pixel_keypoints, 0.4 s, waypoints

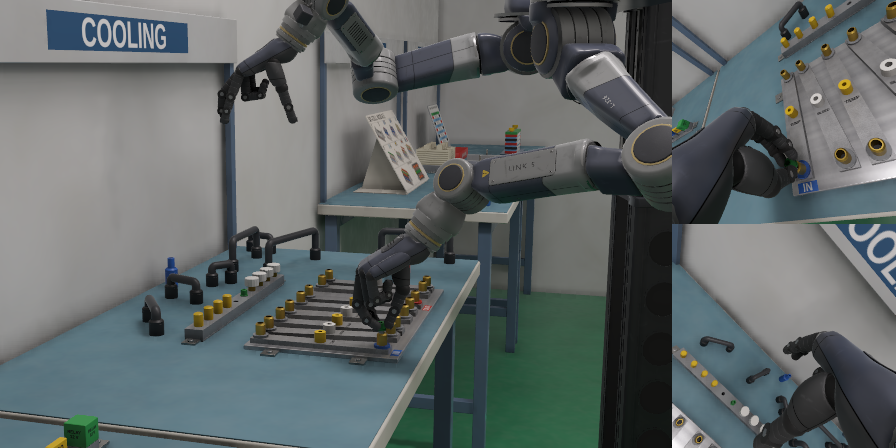R -135 -187 1564, 0 98 18, -100 -1 4, 96, tips 15 -12 123, 23 106 124, 6 106 125, -10 40 66, -21 39 60. L 69 145 1360, -1 99 17, 100 1 -1, 4, tips 15 -37 124, 24 -55 126, 7 -56 126, -10 -42 59, -21 -41 54. Base. Camera 440, 0 -98 -18

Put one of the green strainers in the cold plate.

R419234500453339500387339500t500500500i500500500m500500500r500500500l500500500 L546528501551644501539644501t501495499i499504499m500503499r500500500l500500500 B500500500
